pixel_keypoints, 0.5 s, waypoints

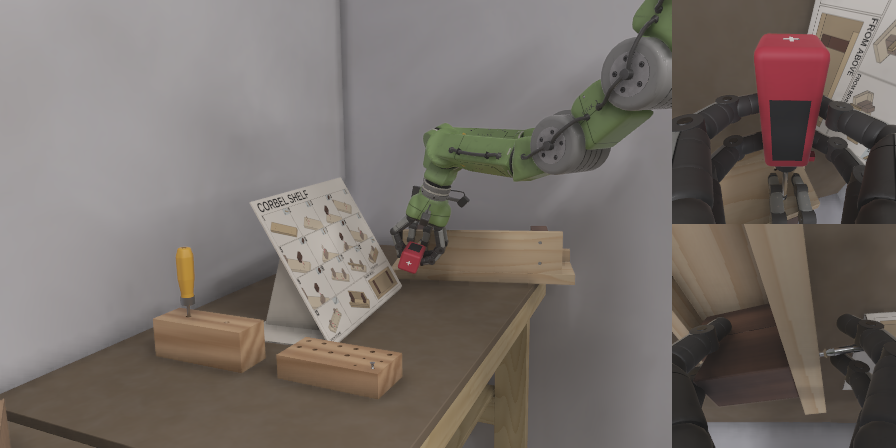R 224 45 1584, -12 96 26, -45 18 -88, 88, tips 18 -52 147, 18 53 147, -18 52 147, -18 -65 144. L 175 69 1407, -22 88 43, -93 -33 18, 34, tips 18 28 142, 18 -22 141, -18 -22 139, -18 29 144. Base. Camera 420, -4 -98 -17

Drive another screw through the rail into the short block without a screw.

R594459493593523493580536492t500500500i500500500m500499501r500553497 L594469507570535507585544509t500447465i500559449m500557455r500434440 B500500500
